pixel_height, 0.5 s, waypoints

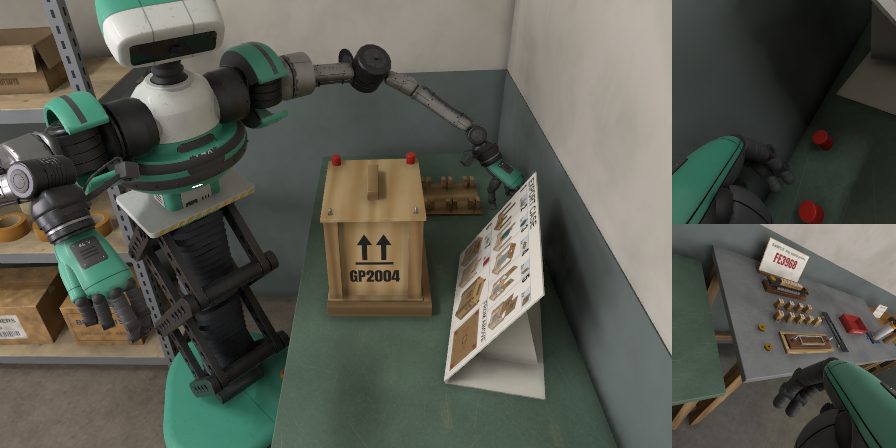R -321 524 550, -1 100 0, 67 0 -74, 40, tips 15 19 124, 24 74 125, 6 74 125, -10 40 66, -21 40 59. L 411 839 1253, 0 100 0, -83 0 56, 40, tips 15 -19 124, 24 -74 126, 6 -74 125, -10 -40 66, -21 -39 59. Base. Camera 899, -3 57 82, 100 6 0

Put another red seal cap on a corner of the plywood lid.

R128319375500500500499t500500500i500500500m500500500r500500500l500500500 L502220019500500500483t500493500i499512500m500510500r500500499l500500499
